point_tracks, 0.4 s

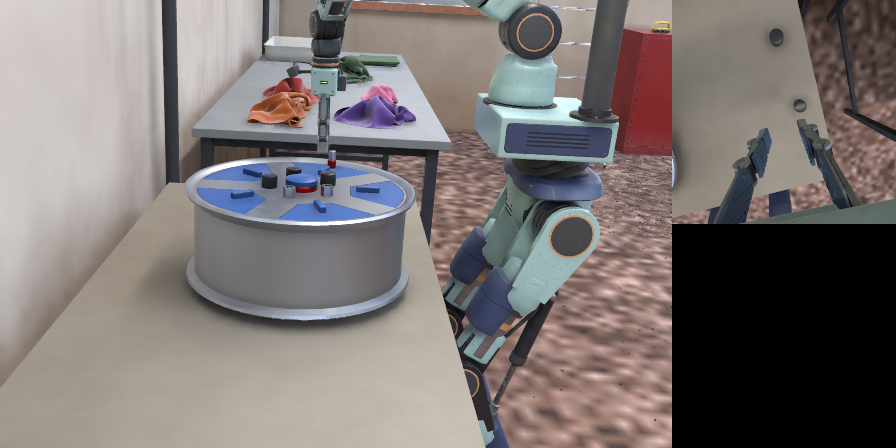R -31 -201 1844, -3 94 33, 5 -33 94, 44. Base. Camera 567, 5 -94 -33
0: (323.7, 92.0, 1.804)
1: (321.7, 144.0, 1.813)
2: (323.3, 138.2, 1.874)
base: (0.000, 0.000, 0.000)

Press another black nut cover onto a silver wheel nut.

0: (322.2, 122.5, 1.868)
1: (319.6, 172.4, 1.878)
2: (321.8, 165.9, 1.938)
